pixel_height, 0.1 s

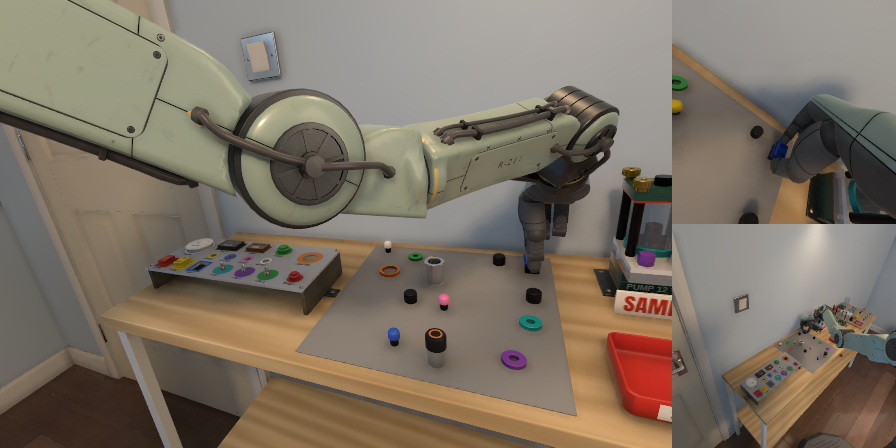R 299 304 554, 0 100 0, 40 0 92, 15, tips 19 31 148, 21 77 150, 8 53 84, -13 49 74. Camera 333, -4 35 93, 99 12 0

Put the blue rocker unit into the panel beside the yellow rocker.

R532252031500500500486t501515496i502486496m500500496r500501497
